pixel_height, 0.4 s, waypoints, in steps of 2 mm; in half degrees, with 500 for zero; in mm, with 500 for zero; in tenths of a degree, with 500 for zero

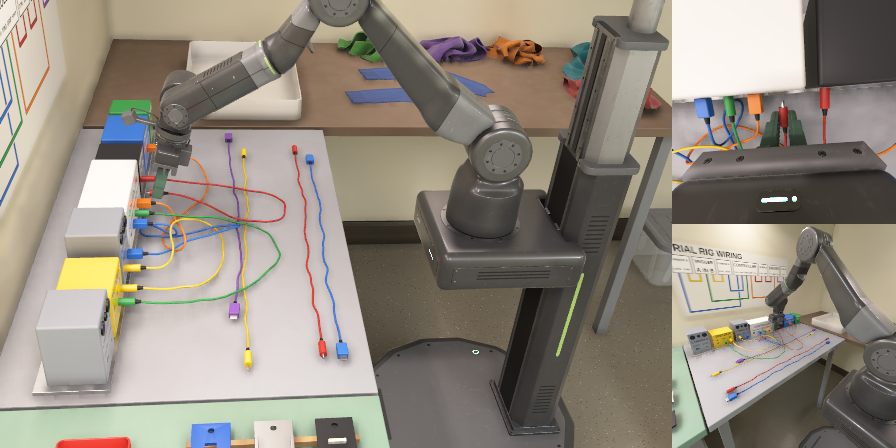R -315 841 1329, -26 96 -3, -12 0 99, 12. Base. Camera 1689, 4 56 83, 100 -6 0

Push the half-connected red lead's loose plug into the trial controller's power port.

R156189424500500500489 B500500500
